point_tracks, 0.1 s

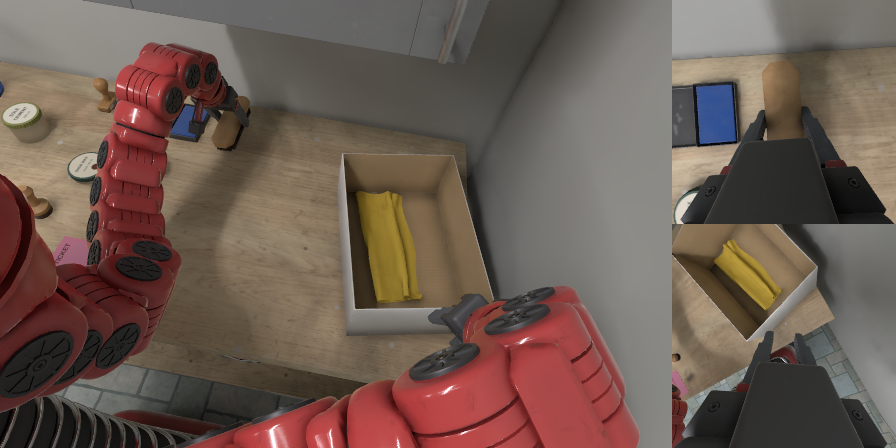R 144 136 519, -6 19 98, 64 76 -11, 30. L -240 -241 938, 6 15 99, 99 14 -8, 49. Camera 1599, 7 -55 -83
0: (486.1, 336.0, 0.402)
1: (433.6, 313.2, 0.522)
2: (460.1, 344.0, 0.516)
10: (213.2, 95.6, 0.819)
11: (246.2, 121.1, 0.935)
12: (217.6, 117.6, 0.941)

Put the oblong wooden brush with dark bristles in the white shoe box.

0: (485.8, 336.1, 0.402)
1: (433.4, 313.3, 0.522)
2: (459.9, 344.1, 0.516)
10: (224.4, 94.5, 0.761)
11: (261.9, 118.6, 0.873)
12: (235.0, 117.3, 0.884)
